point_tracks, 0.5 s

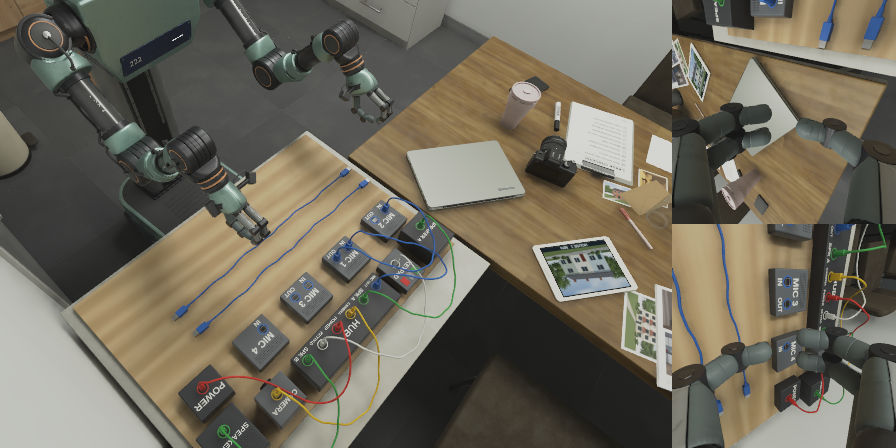R -176 34 951, 43 76 49, 67 9 -74, 20, tips 0 -19 129, 12 18 131, -12 18 131. L 111 -276 1172, 43 76 49, -67 -10 74, 20, tips 0 19 129, 12 -18 131, -12 -18 131. Base. Camera 1006, 8 -53 -84
0: (224.1, 195.4, 0.893)
1: (249.9, 237.5, 0.966)
2: (259.6, 239.7, 0.936)
3: (0.000, -0.019, 0.129)
4: (0.012, 0.018, 0.131)
5: (-0.012, 0.018, 0.131)
10: (358.4, 79.9, 1.113)
11: (370.7, 121.4, 1.187)
12: (381.7, 120.3, 1.157)
13: (0.000, 0.019, 0.129)
14: (0.012, -0.018, 0.131)
15: (-0.012, -0.018, 0.131)
base: (0.000, 0.000, 0.000)

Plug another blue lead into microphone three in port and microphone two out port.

0: (193.5, 223.9, 0.891)
1: (208.8, 265.4, 0.969)
2: (220.0, 271.4, 0.941)
3: (0.000, -0.021, 0.129)
4: (0.012, 0.020, 0.131)
5: (-0.012, 0.020, 0.131)
10: (346.2, 108.6, 1.120)
11: (348.3, 145.6, 1.213)
12: (360.8, 149.0, 1.188)
13: (0.000, 0.021, 0.129)
14: (0.012, -0.020, 0.131)
15: (-0.012, -0.020, 0.131)
base: (0.000, 0.000, -0.001)
